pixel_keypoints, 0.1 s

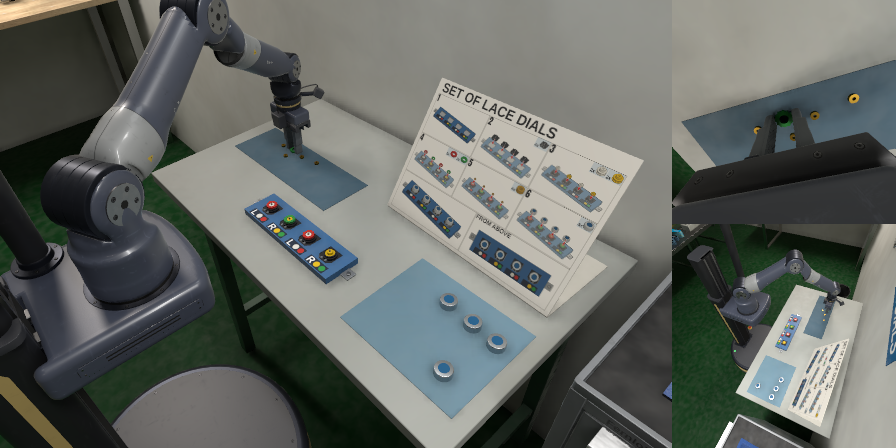R -113 -210 1315, 6 75 66, 64 47 -60, 25. Base. Camera 710, -6 -75 -65

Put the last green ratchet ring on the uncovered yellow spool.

R452321498454378496462385500 B500500500
